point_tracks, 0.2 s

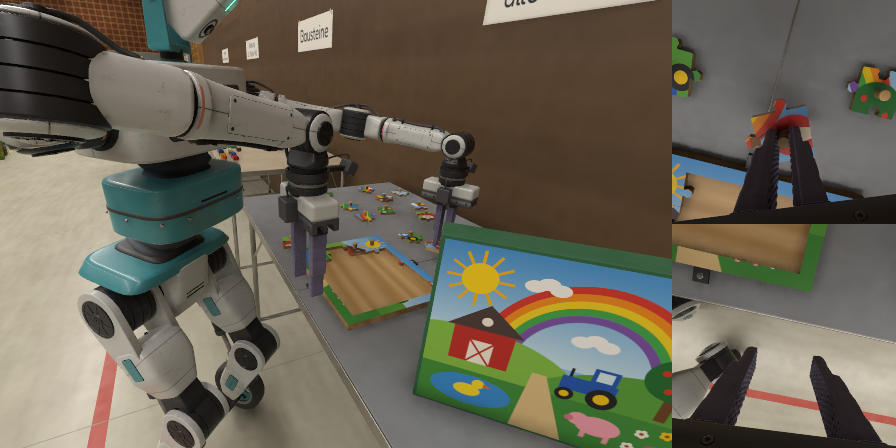R -51 98 594, -4 91 40, 49 37 -79, 58. L 283 48 893, -4 91 40, 76 29 -58, 12. Base. Camera 458, 4 -92 -40
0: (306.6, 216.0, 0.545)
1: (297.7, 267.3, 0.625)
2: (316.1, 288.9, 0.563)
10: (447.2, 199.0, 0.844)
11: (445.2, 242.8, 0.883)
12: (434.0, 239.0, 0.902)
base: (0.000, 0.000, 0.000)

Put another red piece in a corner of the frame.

0: (306.5, 216.0, 0.545)
1: (297.7, 267.3, 0.624)
2: (316.1, 288.9, 0.563)
10: (444.0, 202.4, 0.808)
11: (440.1, 246.8, 0.853)
12: (432.1, 245.1, 0.860)
